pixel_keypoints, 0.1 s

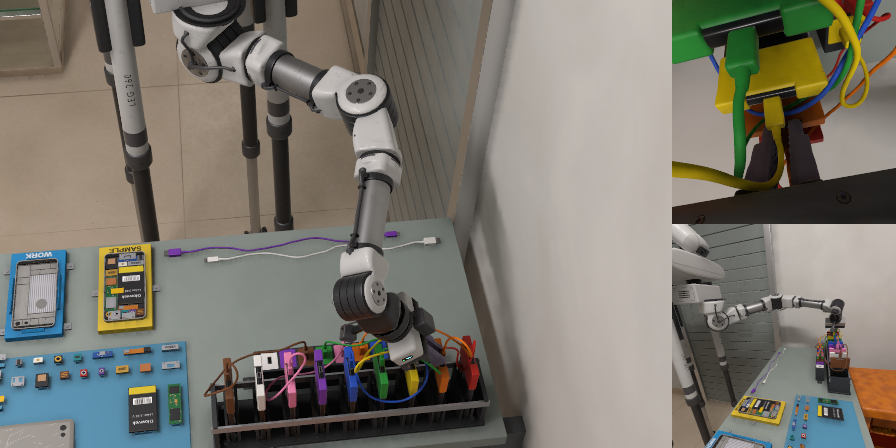R 163 213 1715, 57 46 67, -13 -76 64, 11. Base. Camera 1624, 3 -64 -77

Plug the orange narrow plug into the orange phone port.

R559649499601710496595675502 B500500500
